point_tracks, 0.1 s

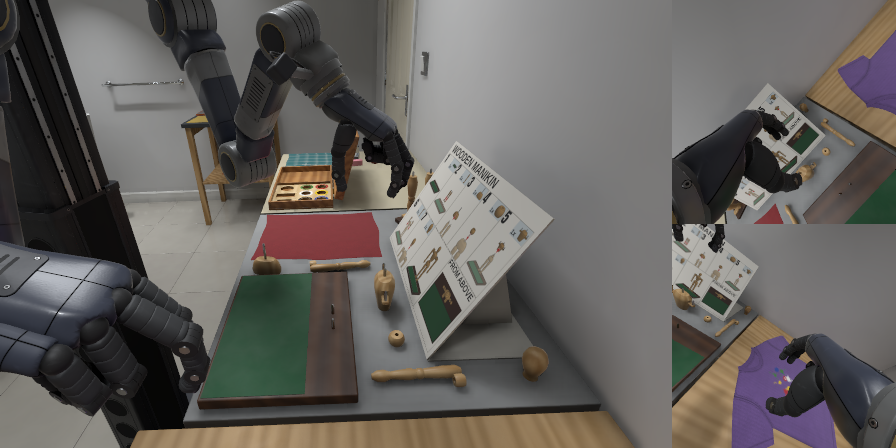R -145 112 265, 22 83 52, 97 -22 -7, 64, tips 15 7 124, 24 84 126, 6 87 125, -10 40 66, -21 39 59. L 48 -59 544, 3 89 46, -96 -9 25, 63, tips 15 -7 125, 24 -84 126, 6 -87 125, -10 -40 66, -21 -39 60. Base. Camera 491, -3 -89 -46
0: (28.9, 246.5, 0.202)
1: (84.7, 386.5, 0.268)
2: (191.1, 364.6, 0.262)
3: (0.015, 0.007, 0.124)
4: (0.024, 0.084, 0.126)
5: (0.006, 0.087, 0.125)
6: (-0.010, 0.040, 0.066)
7: (-0.021, 0.039, 0.059)
10: (367.5, 100.9, 0.489)
11: (340.2, 182.1, 0.554)
12: (394.7, 185.7, 0.533)
13: (0.015, -0.007, 0.125)
14: (0.024, -0.084, 0.126)
15: (0.006, -0.087, 0.125)
16: (-0.010, -0.040, 0.066)
17: (-0.021, -0.039, 0.060)
base: (0.000, 0.000, 0.000)

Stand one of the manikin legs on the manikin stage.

0: (80.6, 237.1, 0.232)
1: (156.4, 357.8, 0.301)
2: (232.2, 319.4, 0.299)
3: (0.015, 0.015, 0.125)
4: (0.024, 0.082, 0.126)
5: (0.006, 0.084, 0.125)
10: (359.0, 95.4, 0.534)
11: (339.2, 170.9, 0.598)
12: (378.5, 174.2, 0.580)
13: (0.015, -0.018, 0.124)
14: (0.024, -0.079, 0.126)
15: (0.006, -0.076, 0.125)
